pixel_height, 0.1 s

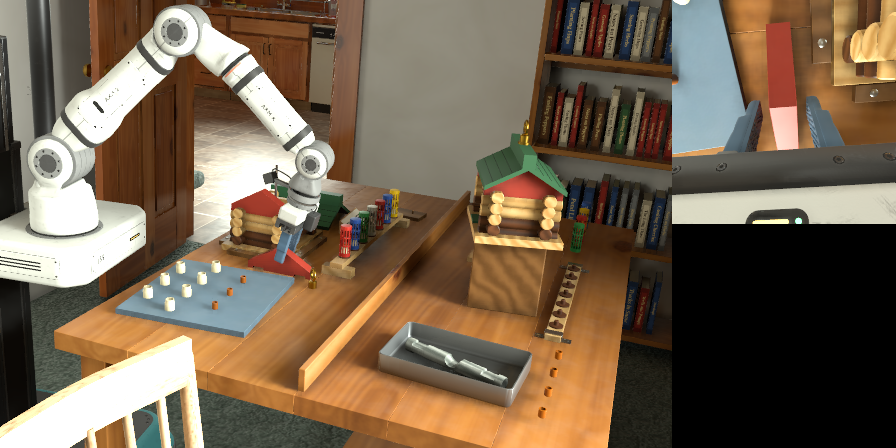R -73 608 1605, -24 97 9, 36 0 93, 43. Base. Camera 654, 2 32 95, 100 -6 0

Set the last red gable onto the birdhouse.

R284254041500500500500 B500500500
